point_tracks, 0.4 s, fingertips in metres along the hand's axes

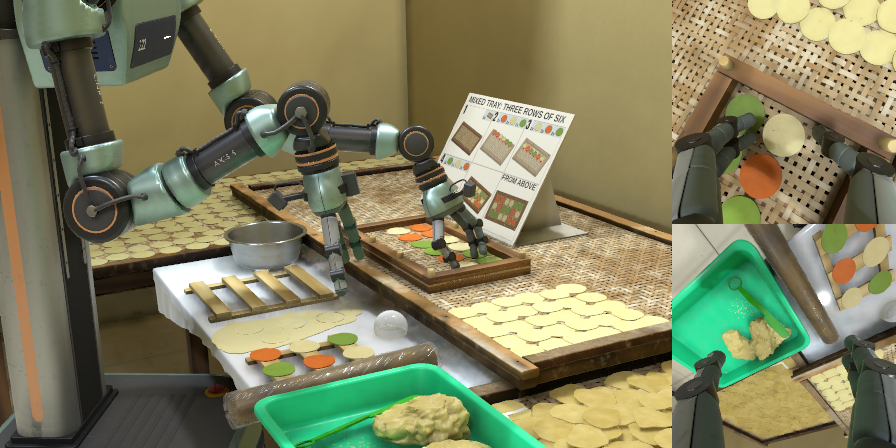R 14 62 1352, 25 94 24, 11 -27 96, 126, tips 0 -75 146, 12 74 147, -12 74 147. L 248 61 1823, 41 91 4, -65 32 -69, 62, tips 0 40 145, 12 -39 147, -12 -40 147. Base. Camera 653, -5 -96 -27
0: (323.9, 186.3, 1.323)
1: (339.5, 283.8, 1.283)
2: (349.7, 251.0, 1.422)
3 thumb: (0.000, -0.075, 0.146)
4 index: (0.012, 0.074, 0.147)
5 middle: (-0.012, 0.074, 0.147)
10: (439.4, 197.6, 1.819)
11: (452.7, 262.4, 1.795)
12: (476.6, 247.7, 1.851)
13 thumb: (0.000, 0.040, 0.145)
14 index: (0.012, -0.039, 0.147)
15 middle: (-0.012, -0.040, 0.147)
base: (0.000, 0.000, 0.000)

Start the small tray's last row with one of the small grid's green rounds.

0: (323.9, 186.3, 1.324)
1: (339.5, 283.7, 1.283)
2: (349.7, 251.0, 1.422)
10: (432.5, 180.7, 1.817)
11: (443.8, 245.6, 1.792)
12: (470.7, 231.7, 1.845)
13 thumb: (0.000, 0.041, 0.145)
15 middle: (-0.012, -0.039, 0.147)
